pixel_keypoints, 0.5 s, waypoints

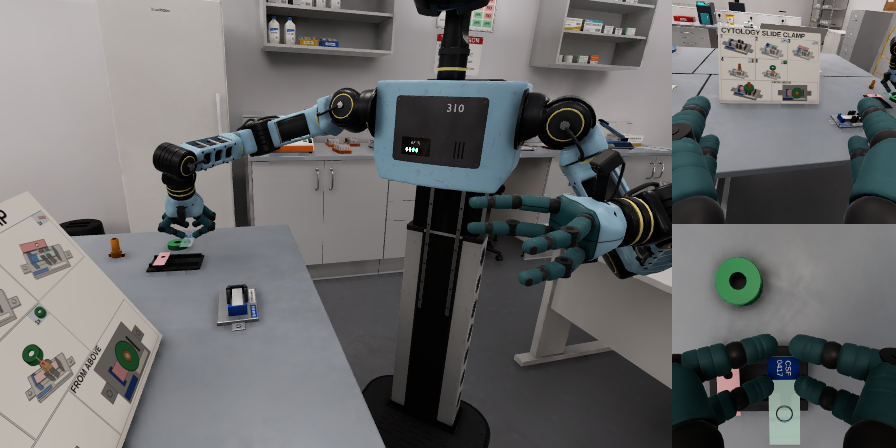R -369 27 957, -11 73 67, 98 -2 19, 7, tips 19 -12 107, 19 11 106, -19 15 109, -19 -16 109. L 199 14 450, -99 11 -5, -9 -39 92, 112, tips 19 66 131, 19 -66 131, -19 -66 131, -19 66 131. Base. Camera 1256, 3 -95 -32

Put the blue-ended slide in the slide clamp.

R362450466355509455363508463t500500500i500500500m500495498r500505498 L760499500 B500500500
